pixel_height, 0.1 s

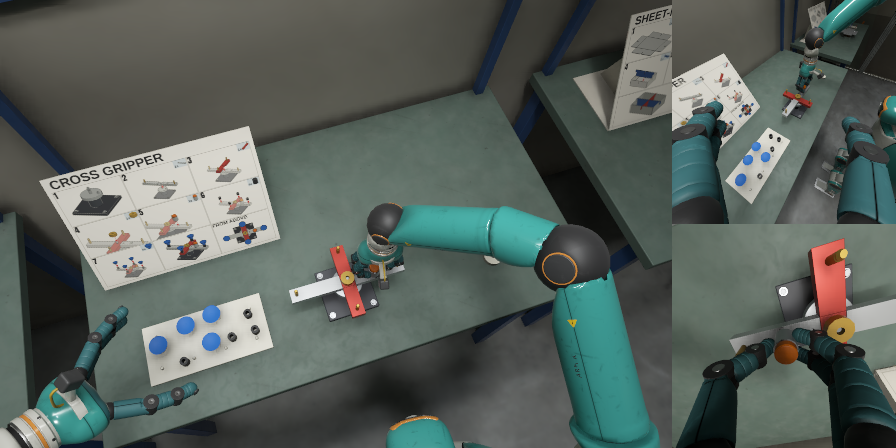R 93 1007 353, -1 100 1, -99 -1 -10, 16, tips 0 -17 146, 12 17 147, -12 16 147. L -254 705 118, 58 48 66, 75 2 -66, 126, tips 0 75 145, 12 -74 147, -12 -74 147. Base. Camera 1108, 1 91 41, 100 -1 0

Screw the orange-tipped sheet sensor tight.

R374267103500491500487t500499500i500500500m500501500 L150354403 B500500500
